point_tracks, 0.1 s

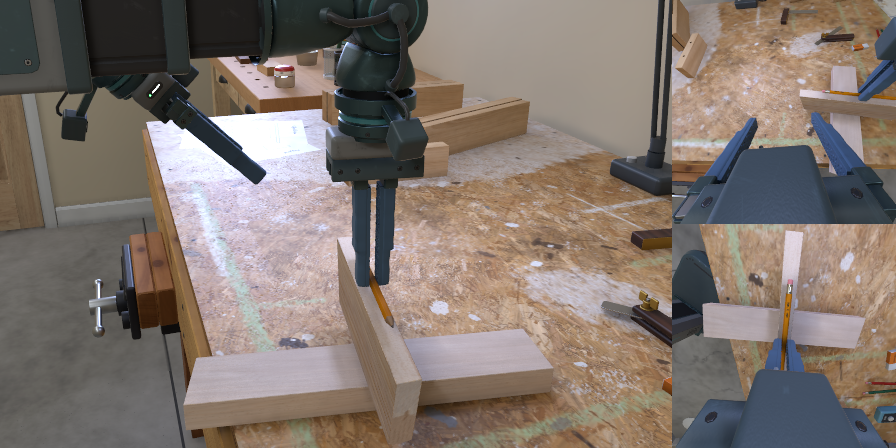R 34 45 644, 0 92 39, 99 -7 15, 7. L -103 -71 739, 64 54 54, 39 37 -84, 80. Camera 1304, 0 -92 -39
0: (373.5, 148.4, 0.597)
1: (357.2, 271.4, 0.642)
2: (385.0, 269.2, 0.646)
10: (152.7, 85.4, 0.674)
11: (253.1, 171.8, 0.696)
12: (228.0, 144.7, 0.781)

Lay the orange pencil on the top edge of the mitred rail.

0: (373.9, 148.9, 0.597)
1: (361.0, 271.6, 0.643)
2: (382.0, 269.9, 0.646)
10: (153.1, 85.8, 0.674)
11: (253.3, 172.4, 0.697)
12: (228.2, 145.3, 0.781)
